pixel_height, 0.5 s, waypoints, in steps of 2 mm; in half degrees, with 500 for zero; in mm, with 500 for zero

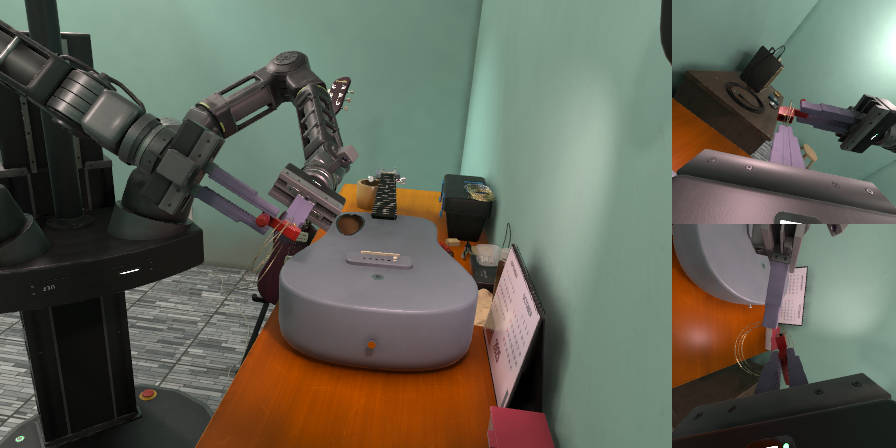R -81 229 635, 86 49 -11, 50 -84 21, 13. L -58 267 688, -20 13 -97, -86 -49 11, 0. Camera 1265, 2 34 94, 100 -4 0

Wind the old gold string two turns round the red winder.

R264217518531517496487 L287228502500500500501
